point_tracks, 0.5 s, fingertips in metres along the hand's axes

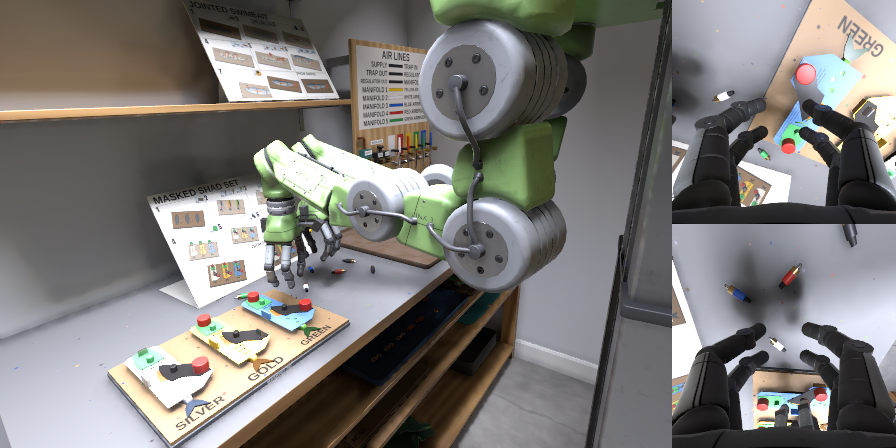R -45 73 964, 7 96 28, 83 11 -55, 39, tips 19 -27 147, 18 28 146, -18 27 146, -18 -27 146. L -108 117 832, 5 95 30, -24 30 -92, 40, tips 18 28 147, 18 -28 147, -18 -27 146, -18 27 147. Base. Camera 439, -6 -95 -29
0: (313.8, 206.4, 0.930)
1: (308.6, 249.5, 0.980)
2: (326.9, 252.8, 0.948)
3 thumb: (0.019, -0.027, 0.147)
4 index: (0.018, 0.028, 0.146)
5 middle: (-0.018, 0.027, 0.146)
6 ring: (-0.018, -0.027, 0.146)
10: (281.9, 224.1, 0.797)
11: (282.0, 280.9, 0.805)
12: (291.6, 269.5, 0.860)
13 thumb: (0.018, 0.028, 0.147)
14 index: (0.018, -0.028, 0.147)
15 middle: (-0.018, -0.027, 0.146)
16 ring: (-0.018, 0.027, 0.147)
base: (0.000, 0.000, 0.000)

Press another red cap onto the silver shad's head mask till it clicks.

0: (324.3, 194.5, 1.050)
1: (319.8, 232.9, 1.104)
2: (334.6, 236.4, 1.066)
5 middle: (-0.018, 0.027, 0.147)
6 ring: (-0.018, -0.027, 0.147)
10: (333.9, 215.4, 0.838)
11: (336.4, 269.6, 0.845)
12: (337.9, 259.3, 0.902)
